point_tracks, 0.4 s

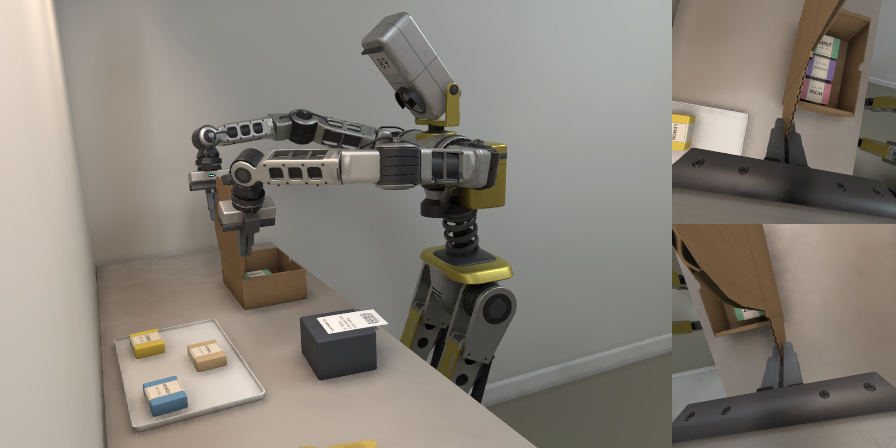R -321 -22 1514, 12 99 4, -92 12 -37, 2. L -198 55 1237, -13 80 59, 92 -12 37, 2. Base. Camera 1371, -4 -97 -23
0: (208.9, 170.1, 1.510)
1: (218.7, 214.4, 1.518)
2: (210.4, 215.4, 1.510)
10: (246.4, 203.3, 1.167)
11: (249.1, 247.6, 1.241)
12: (239.2, 249.0, 1.233)
base: (0.000, 0.000, 0.000)

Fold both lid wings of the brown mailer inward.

0: (213.4, 169.8, 1.512)
1: (221.3, 214.4, 1.517)
2: (213.6, 215.0, 1.513)
10: (253.9, 202.3, 1.174)
11: (252.1, 246.8, 1.247)
12: (243.7, 248.4, 1.236)
